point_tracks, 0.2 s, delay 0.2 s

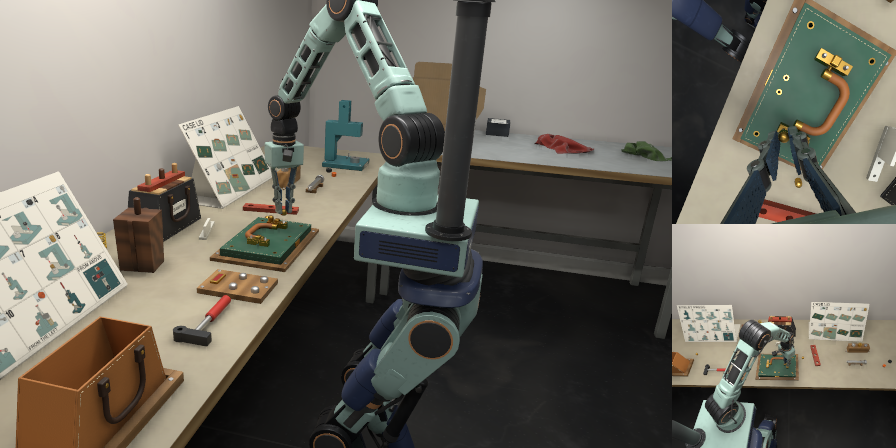R -149 -52 1657, -4 94 35, -89 13 -43, 16. Base. Camera 638, 4 -94 -35
0: (283.0, 163.9, 1.615)
1: (288.7, 204.0, 1.665)
2: (276.8, 205.5, 1.649)
base: (0.000, 0.000, 0.000)

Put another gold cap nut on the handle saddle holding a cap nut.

0: (283.1, 166.4, 1.618)
1: (285.9, 206.8, 1.663)
2: (279.3, 207.6, 1.655)
